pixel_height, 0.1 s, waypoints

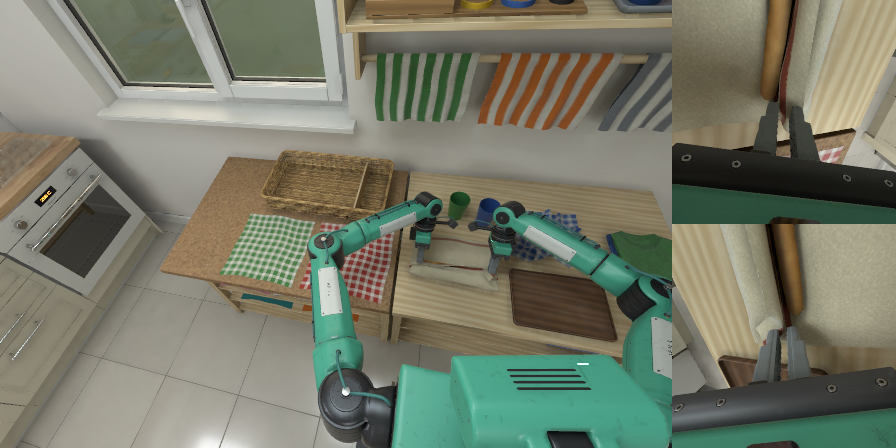R 421 994 496, -10 90 -41, 23 43 88, 8. L 190 993 552, -9 90 -42, -22 -43 -88, 13. Base. Camera 1038, -9 80 59, 99 11 0

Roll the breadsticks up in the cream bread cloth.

R491268043501500500506 L419256045502500500501 B500501500
